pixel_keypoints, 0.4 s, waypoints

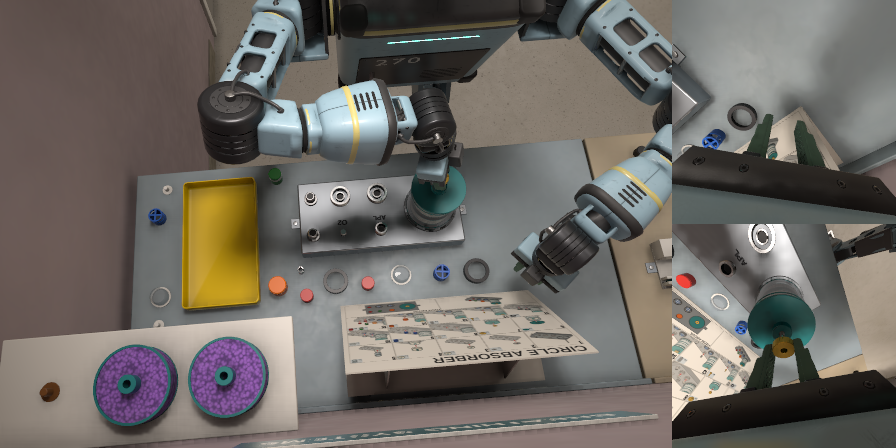R 208 -93 990, 28 37 89, 27 -92 29, 27. L 399 103 1051, 3 30 95, 70 68 -24, 31. Base. Camera 1133, -2 -31 -95

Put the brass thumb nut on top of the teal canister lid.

R599386504602445505606417503 L710552500 B500500500
